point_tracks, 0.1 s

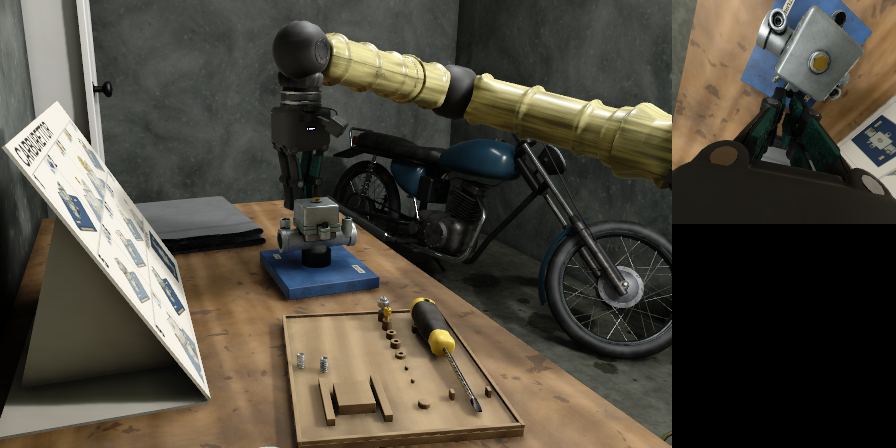R -57 -39 962, -2 96 28, -81 15 -57, 8. Camera 1164, 1 -96 -28
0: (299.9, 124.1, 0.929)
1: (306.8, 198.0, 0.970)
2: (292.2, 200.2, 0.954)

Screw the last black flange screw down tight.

0: (305.6, 123.5, 0.932)
1: (311.1, 198.1, 0.967)
2: (298.9, 198.4, 0.963)
